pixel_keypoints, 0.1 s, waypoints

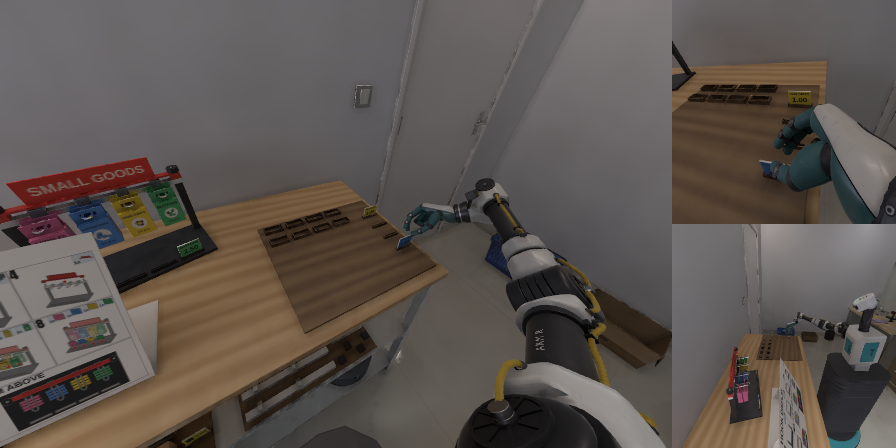R 246 18 731, -70 69 19, -44 -62 65, 15, tips 15 32 124, 24 62 125, 6 62 125, -10 40 66, -21 39 59. Base. Head -31 33. Camera 539, 6 -78 -62

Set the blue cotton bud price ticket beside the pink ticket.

R600475518576520513567508521t499500500i500500500m500500500r500500500l500500500 B500501500 E497502
